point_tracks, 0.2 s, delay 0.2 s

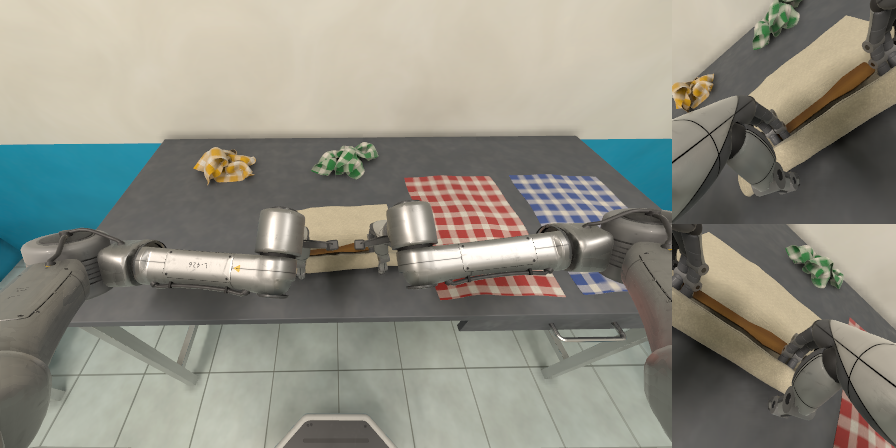R 104 88 672, 1 76 65, -9 -65 76, 49, tips 13 18 134, 25 84 136, 7 84 135, -11 84 131. L -82 98 663, 1 76 65, 8 65 -76, 49, tips 13 -18 134, 25 -83 135, 6 -83 135, -11 -84 131. Base. Head 0 48. Camera 1387, 0 -67 -75
0: (381.5, 221.6, 0.594)
1: (379.7, 268.9, 0.646)
2: (374.0, 248.1, 0.698)
3: (0.013, 0.018, 0.134)
4: (0.025, 0.084, 0.136)
5: (0.007, 0.084, 0.135)
6: (-0.011, 0.084, 0.131)
10: (296.8, 226.3, 0.585)
11: (301.8, 273.8, 0.637)
12: (302.1, 252.6, 0.689)
13: (0.013, -0.018, 0.134)
14: (0.025, -0.083, 0.135)
15: (0.006, -0.083, 0.135)
16: (-0.011, -0.084, 0.131)
base: (0.000, 0.000, 0.000)
head: (0.001, 0.838)

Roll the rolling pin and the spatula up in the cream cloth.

0: (383.1, 230.7, 0.586)
1: (379.3, 273.0, 0.653)
2: (374.0, 249.6, 0.699)
10: (297.2, 235.5, 0.577)
11: (302.4, 277.8, 0.645)
12: (302.2, 253.9, 0.691)
14: (0.025, -0.084, 0.135)
16: (-0.011, -0.083, 0.131)
head: (-0.001, 0.837)
